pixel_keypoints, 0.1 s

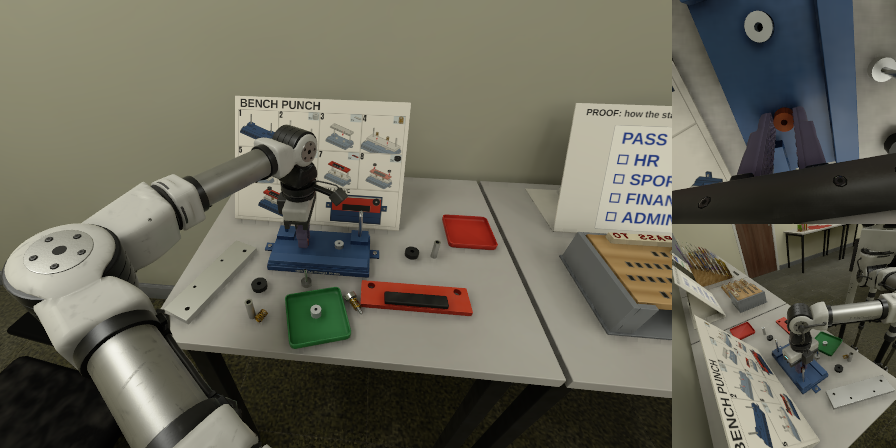R -72 32 704, 1 77 64, -10 64 -76, 19. Base. Head 5 40. Camera 514, 0 -77 -64

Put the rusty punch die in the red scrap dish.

R464434468470497468468511477 B500500500 E500500
